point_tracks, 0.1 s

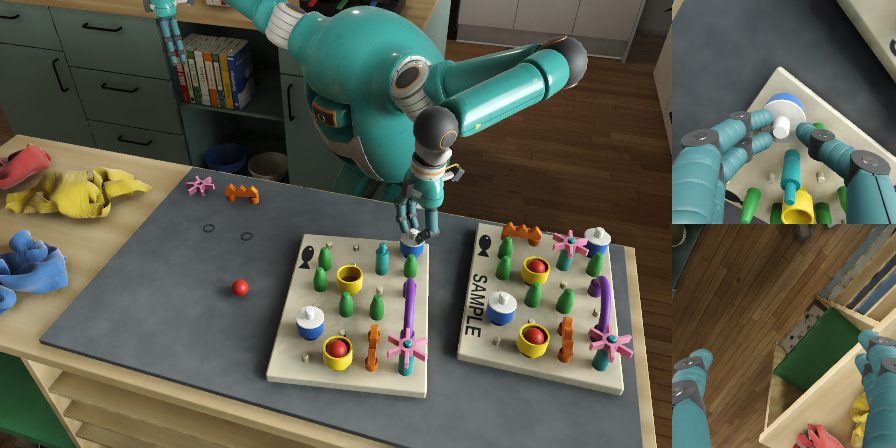R -429 -461 1478, 2 76 64, 39 59 -71, 126, tips 0 -75 146, 12 74 147, -12 74 147. L 151 12 1079, -4 71 70, 44 64 -63, 21, tips 0 19 145, 12 -19 147, -12 -19 147. Base. Camera 1661, -2 -76 -65
0: (161.5, 0.6, 1.401)
1: (166.4, 37.3, 1.530)
2: (176.8, 57.8, 1.427)
3: (0.000, -0.075, 0.146)
4: (0.012, 0.074, 0.147)
5: (-0.012, 0.074, 0.147)
10: (423.6, 181.6, 0.994)
11: (419.7, 236.6, 1.066)
12: (408.3, 222.5, 1.092)
13: (0.000, 0.019, 0.145)
14: (0.012, -0.019, 0.147)
15: (-0.012, -0.019, 0.147)
base: (0.000, 0.000, 0.000)

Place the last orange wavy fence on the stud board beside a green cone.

10: (423.5, 179.3, 0.992)
11: (419.4, 234.4, 1.064)
12: (408.4, 220.8, 1.089)
14: (0.012, -0.018, 0.146)
15: (-0.012, -0.018, 0.147)
